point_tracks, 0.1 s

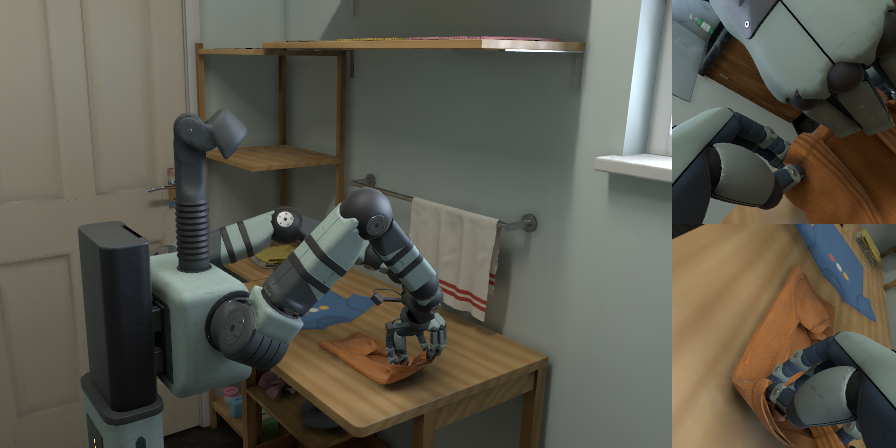R 137 309 1448, 2 98 17, -41 -15 90, 0, tips 15 43 100, 19 49 106, 2 41 103, -10 41 102. L 212 295 1499, 2 98 21, -64 -14 75, 0, tips 14 -38 102, 18 -48 106, 5 -48 105, -11 -42 103. Base. Camera 726, 1 -97 -25
0: (396.7, 310.3, 1.427)
1: (399.2, 363.9, 1.439)
2: (394.8, 360.9, 1.457)
3: (0.015, 0.043, 0.100)
4: (0.019, 0.049, 0.106)
5: (0.002, 0.041, 0.103)
6: (-0.010, 0.041, 0.102)
10: (427.4, 301.7, 1.474)
11: (423.9, 350.2, 1.507)
12: (430.4, 352.8, 1.492)
13: (0.014, -0.038, 0.102)
14: (0.018, -0.048, 0.106)
15: (0.005, -0.048, 0.105)
16: (-0.011, -0.042, 0.103)
base: (0.000, 0.000, 0.000)

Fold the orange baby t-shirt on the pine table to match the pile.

0: (391.1, 297.4, 1.439)
1: (394.8, 351.0, 1.447)
2: (390.5, 348.4, 1.466)
3: (0.019, 0.069, 0.082)
4: (0.016, 0.023, 0.093)
5: (0.004, 0.034, 0.099)
6: (-0.010, 0.040, 0.102)
10: (421.2, 289.4, 1.486)
11: (419.1, 338.7, 1.514)
12: (425.6, 340.7, 1.499)
13: (0.019, -0.067, 0.082)
14: (0.016, -0.024, 0.092)
15: (0.004, -0.037, 0.100)
